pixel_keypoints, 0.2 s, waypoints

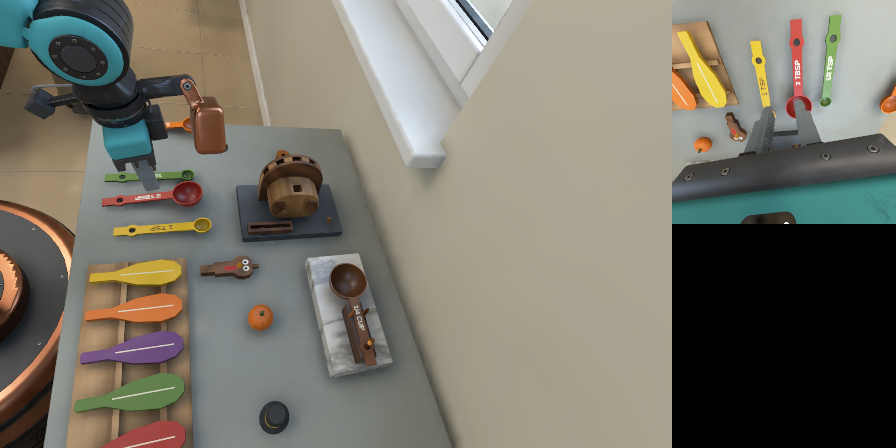R -287 -77 566, -13 54 83, -37 -81 46, 27. Camera 1322, 27 -56 -78

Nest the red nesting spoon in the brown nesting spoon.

R270346571298448556299415558
